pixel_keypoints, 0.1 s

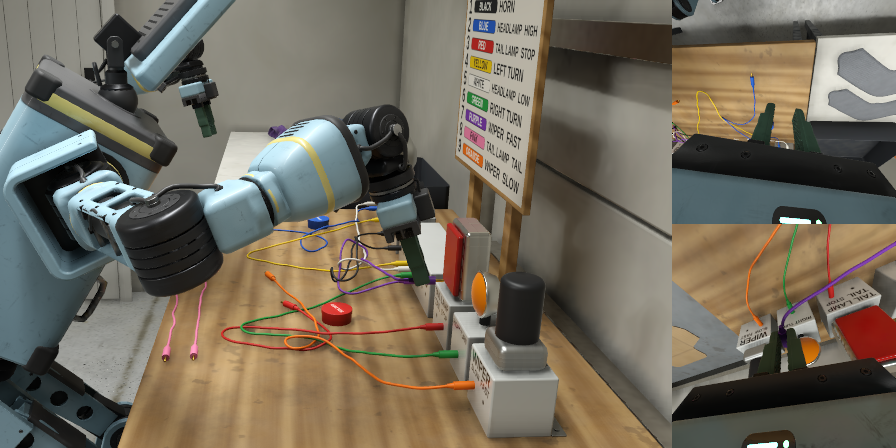R 118 69 981, 33 91 26, 10 -30 95, 10. L -313 -229 1734, 23 94 24, 18 -28 94, 26. Base. Camera 519, 3 -95 -30

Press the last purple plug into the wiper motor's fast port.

R562471473589595479588587470 L360289500 B500500500
